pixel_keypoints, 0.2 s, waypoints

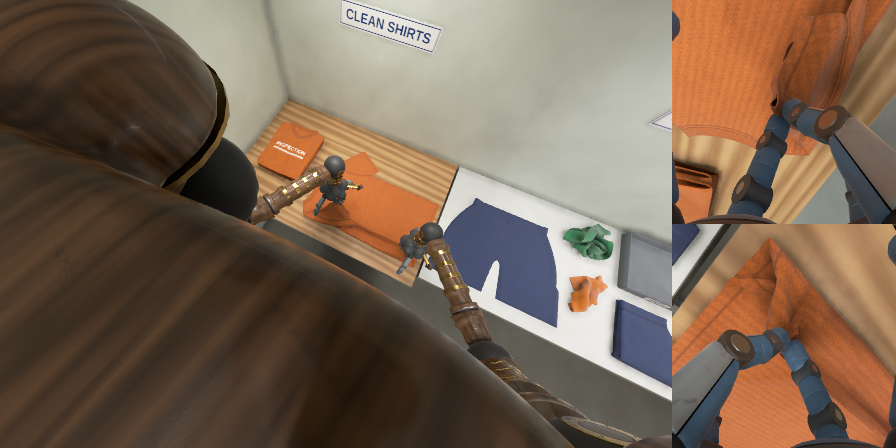R 349 128 1090, 0 34 94, -89 -43 15, 0, tips 0 -6 179, 115 0 177, 0 11 181, -120 0 176. L -6 -120 1100, 0 33 94, 63 73 -26, 0, tips 0 11 182, 115 0 177, 0 -6 182, -115 0 177. Base. Head 38 70. Camera 1937, 0 -33 -94

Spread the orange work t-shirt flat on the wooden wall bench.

R578528504572538503568535503t500527482i500500500m500460468r500500500 L499443510500462509497458509t500469479i501500500m501543470r500500500 B500500500
